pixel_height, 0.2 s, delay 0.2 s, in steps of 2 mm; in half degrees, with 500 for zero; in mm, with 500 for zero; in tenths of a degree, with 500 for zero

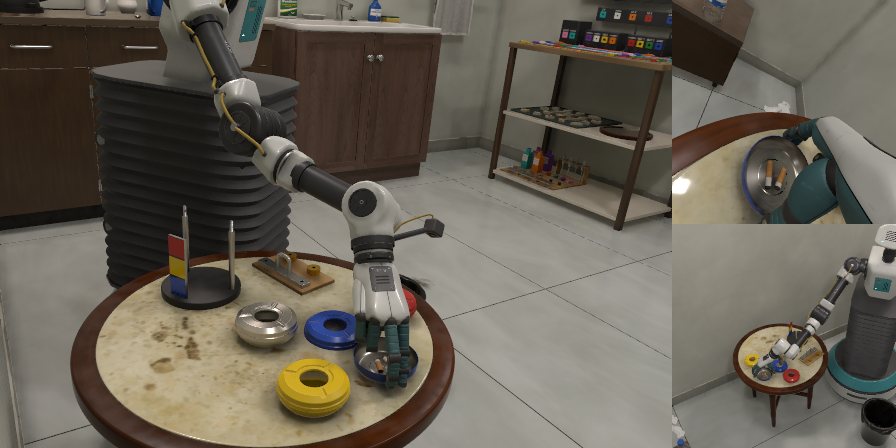R 106 503 727, 0 100 -2, 19 -2 -98, 96, tips 15 -12 123, 24 106 124, 6 106 125, -10 40 66, -21 40 59. Base. Camera 1030, 2 38 93, 100 -6 0

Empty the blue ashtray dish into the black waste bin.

R384354263500500500484t500511502i500492501m500490500r500500500l500500500 B500500500
